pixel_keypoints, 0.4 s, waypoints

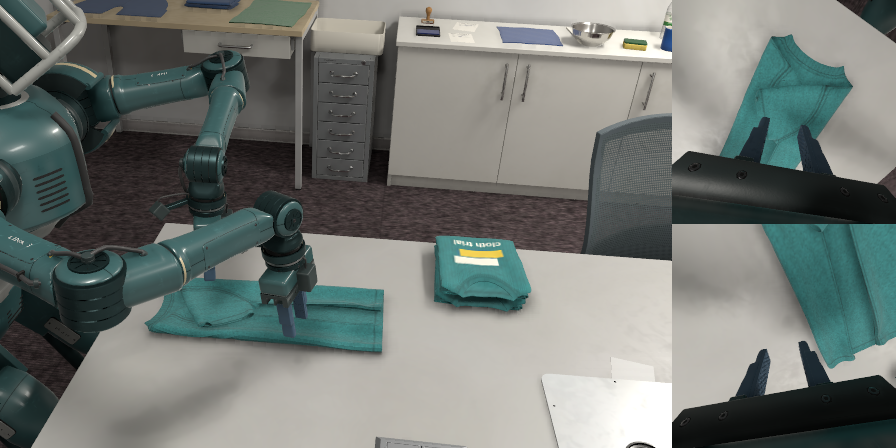R -69 162 1142, 10 85 51, 35 -51 78, 40. L -235 80 1262, -6 87 49, -18 -49 86, 39. Base. Camera 1559, 3 -86 -51

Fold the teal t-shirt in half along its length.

R412552505408652512431622506 L369468523366542517374564520 B500500500
